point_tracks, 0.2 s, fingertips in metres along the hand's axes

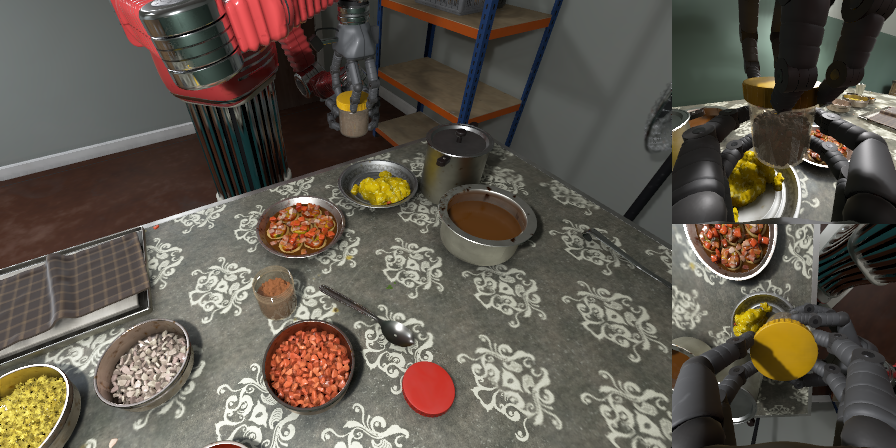R 39 -276 737, 4 72 69, -41 -62 67, 57, tips 19 -36 146, 18 37 146, -18 36 146, -18 -36 146. L 39 -242 776, -5 70 -71, -100 -1 6, 58, tips 18 34 145, 18 -39 147, -18 -39 147, -18 34 145. Camera 545, -4 -72 -70
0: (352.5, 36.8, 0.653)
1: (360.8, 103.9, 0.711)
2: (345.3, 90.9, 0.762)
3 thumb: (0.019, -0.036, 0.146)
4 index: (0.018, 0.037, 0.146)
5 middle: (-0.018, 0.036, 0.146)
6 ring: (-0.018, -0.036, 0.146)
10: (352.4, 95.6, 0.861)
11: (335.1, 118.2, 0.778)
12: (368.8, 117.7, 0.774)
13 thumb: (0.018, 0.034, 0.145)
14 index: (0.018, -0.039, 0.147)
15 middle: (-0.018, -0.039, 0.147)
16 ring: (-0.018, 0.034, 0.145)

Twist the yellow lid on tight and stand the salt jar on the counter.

0: (352.7, 36.8, 0.654)
1: (359.2, 102.6, 0.717)
2: (346.9, 92.0, 0.758)
3 thumb: (0.017, -0.002, 0.134)
4 index: (0.023, -0.014, 0.124)
5 middle: (-0.013, -0.013, 0.125)
6 ring: (-0.013, 0.013, 0.126)
10: (352.1, 95.2, 0.862)
11: (333.0, 117.8, 0.779)
12: (371.1, 117.2, 0.774)
13 thumb: (0.018, 0.048, 0.147)
14 index: (0.018, -0.047, 0.147)
15 middle: (-0.018, -0.047, 0.147)
16 ring: (-0.018, 0.048, 0.147)
